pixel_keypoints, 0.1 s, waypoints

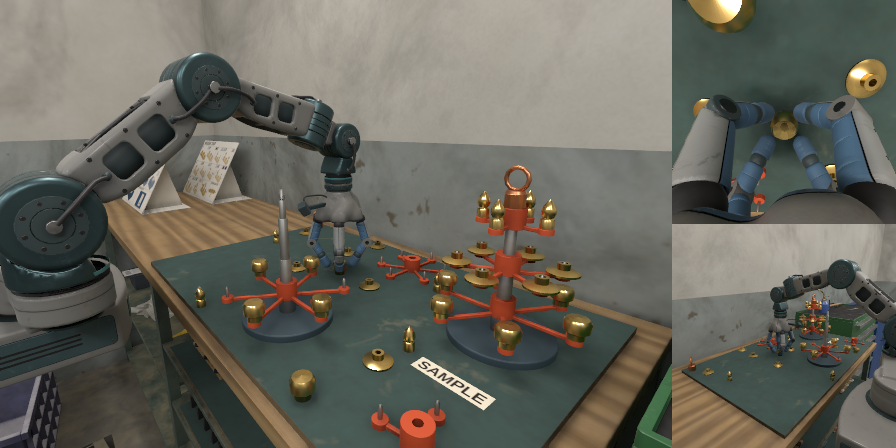R 8 80 817, 2 96 27, 2 -27 96, 38, tips 0 -28 157, 28 0 158, 0 29 158, -28 0 158. Base. Camera 339, -1 -96 -26

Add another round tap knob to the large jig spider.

R502477501503560509503549494t500506500i493500500m500494500r507500500 B500500500
